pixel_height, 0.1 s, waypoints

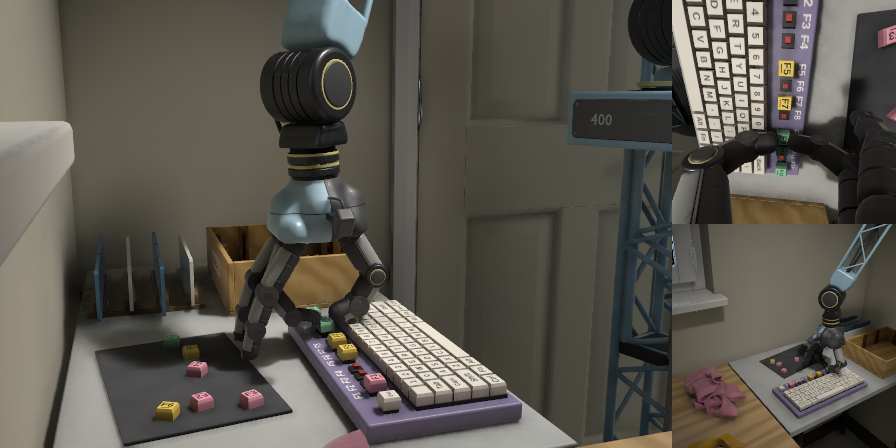R -15 267 796, 6 100 2, -96 6 -29, 10, tips 0 -19 158, 30 95 177, 0 14 160, -30 95 176. Base. Camera 306, 0 18 98, 100 0 0

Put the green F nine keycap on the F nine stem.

R323322037500500500490t500506497i500500500m500491496r500500500 B500500500
